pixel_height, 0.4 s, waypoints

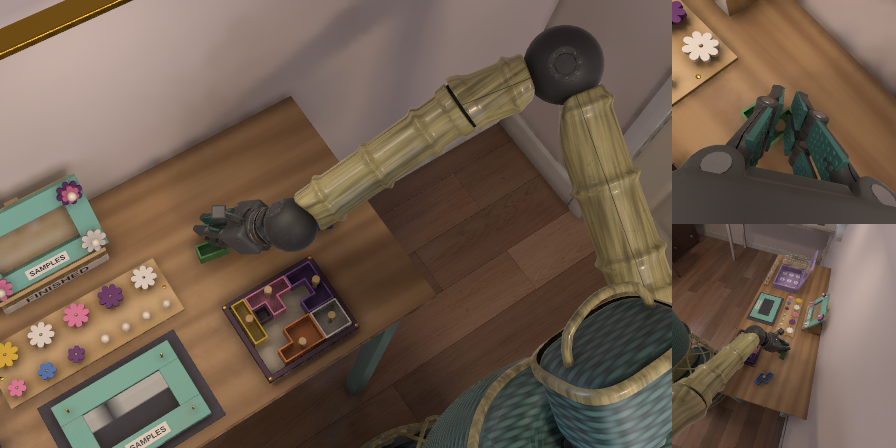R -81 1475 635, -58 77 27, 42 0 91, 12. Camera 1532, 9 91 40, 100 -10 0

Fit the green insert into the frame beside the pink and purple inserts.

R213224086500500500488
